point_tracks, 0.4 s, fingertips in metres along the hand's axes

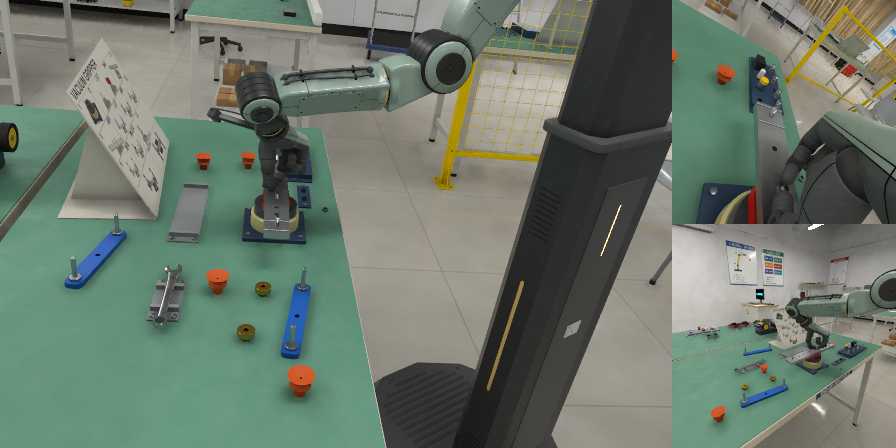R -121 -82 1250, -8 85 51, 41 -44 80, 2, tips 22 41 129, 24 70 131, 8 54 76, -13 52 68. Base. Camera 1432, 11 -87 -48
0: (279.2, 130.8, 1.189)
1: (274.7, 186.1, 1.242)
2: (279.8, 182.1, 1.259)
3 thumb: (0.022, 0.041, 0.129)
4 index: (0.024, 0.070, 0.131)
5 middle: (0.008, 0.054, 0.076)
6 ring: (-0.013, 0.052, 0.068)
base: (0.000, 0.000, 0.000)

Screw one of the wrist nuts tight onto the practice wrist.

0: (280.8, 131.3, 1.189)
1: (277.7, 187.6, 1.240)
2: (277.4, 180.8, 1.265)
3 thumb: (0.022, 0.036, 0.129)
4 index: (0.023, 0.077, 0.130)
5 middle: (0.008, 0.052, 0.085)
6 ring: (-0.013, 0.050, 0.074)
